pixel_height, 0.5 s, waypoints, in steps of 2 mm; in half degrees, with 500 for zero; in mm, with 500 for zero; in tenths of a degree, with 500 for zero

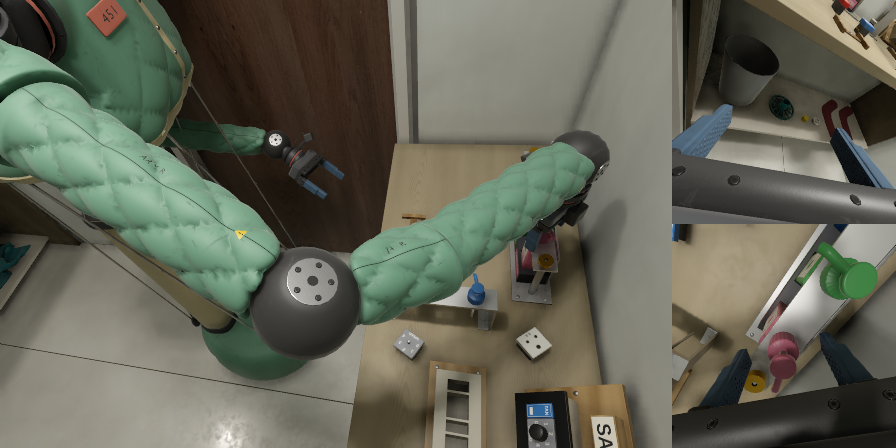R 294 740 468, 0 100 0, 79 0 62, 77. L -174 937 830, 75 44 -50, -38 -33 -86, 110. Base. Camera 1693, -14 80 58, 99 17 0

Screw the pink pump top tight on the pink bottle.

R544231477500498500460 L331184378 B500500500
